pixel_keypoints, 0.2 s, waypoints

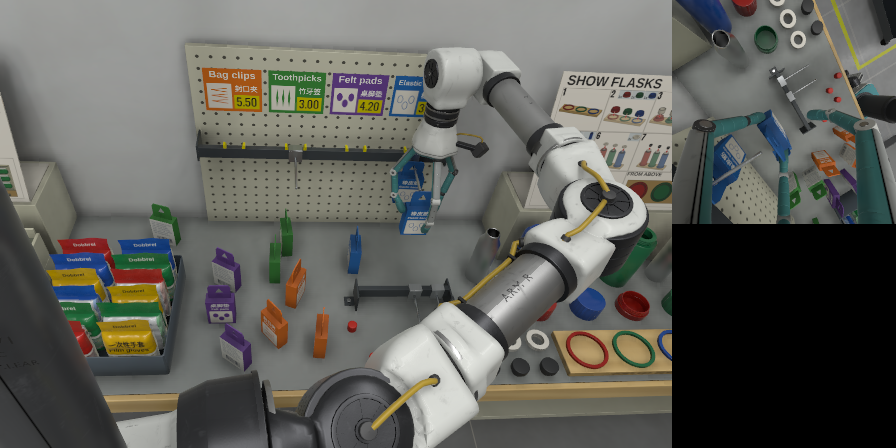R 168 -22 1023, -7 79 61, -83 30 -48, 68, tips 0 -39 200, 40 23 199, -31 17 200. Base. Camera 925, 9 -69 -72

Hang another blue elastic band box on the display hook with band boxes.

R591390522593460517567475524t500505499i500500500m505493499 B500500500
